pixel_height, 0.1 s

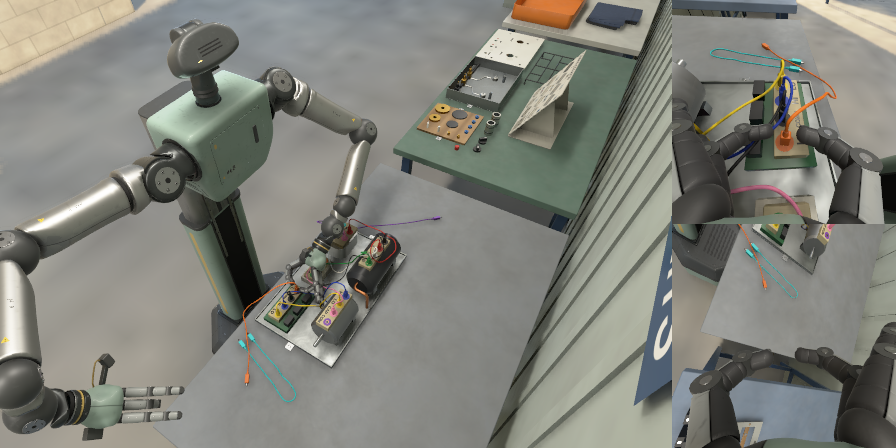R -429 925 314, 49 82 30, 87 -47 -14, 22, tips 0 -20 129, 23 103 129, 0 19 131, -23 102 129. L -174 1186 765, -53 49 -69, -78 2 62, 24, tips 0 22 129, 23 -101 130, 0 -19 130, -23 -96 135. Base. Camera 1247, -3 75 66, 100 4 0

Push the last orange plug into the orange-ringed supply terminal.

R154402311497500502501t500500500i500500500m500500500r500500500 L295285076500500500498t500499500i500499499m500500500r500496496 B500500500
